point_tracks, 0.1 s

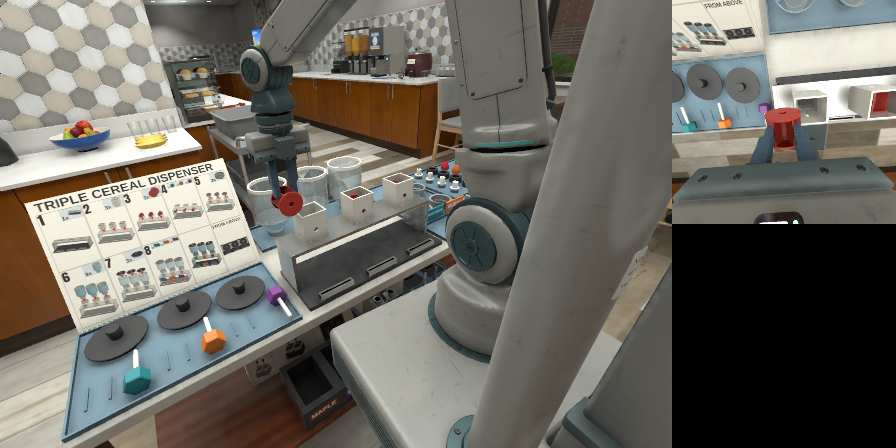R -105 -71 626, 6 87 49, 84 -31 44, 27. Base. Camera 502, -7 -86 -50
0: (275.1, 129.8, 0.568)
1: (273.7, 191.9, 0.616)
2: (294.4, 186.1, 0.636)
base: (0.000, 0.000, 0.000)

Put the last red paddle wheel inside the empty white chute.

0: (291.3, 121.6, 0.583)
1: (291.3, 182.3, 0.633)
2: (307.6, 177.6, 0.650)
